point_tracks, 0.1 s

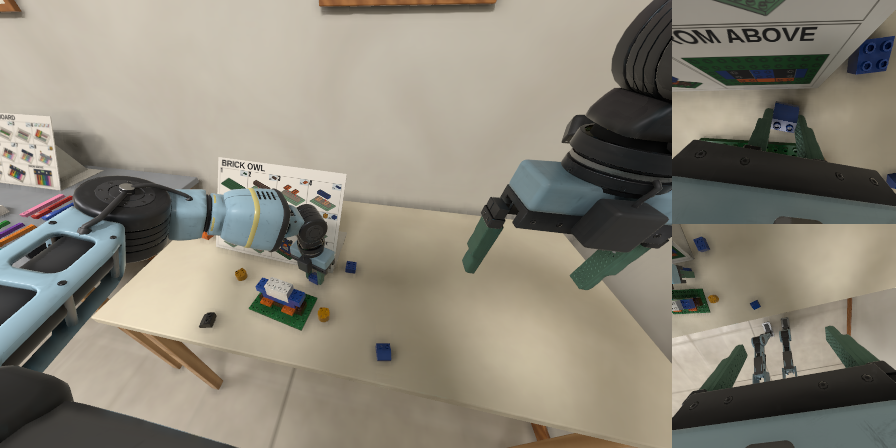R 223 52 261, 0 76 65, 98 12 -14, 110. L -62 155 658, 1 75 66, 87 32 -38, 31. Base. Camera 569, 0 -76 -65
0: (607.2, 175.0, 0.183)
1: (466.4, 259.3, 0.271)
2: (589.7, 276.3, 0.252)
10: (310.8, 248.1, 0.579)
11: (321.3, 279.5, 0.648)
12: (307.0, 272.4, 0.668)
base: (0.000, 0.000, 0.000)

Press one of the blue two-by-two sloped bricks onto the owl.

0: (607.4, 175.0, 0.183)
1: (466.5, 259.3, 0.271)
2: (589.8, 276.2, 0.252)
10: (309.0, 241.0, 0.556)
11: (318.3, 274.1, 0.626)
12: (307.0, 267.3, 0.644)
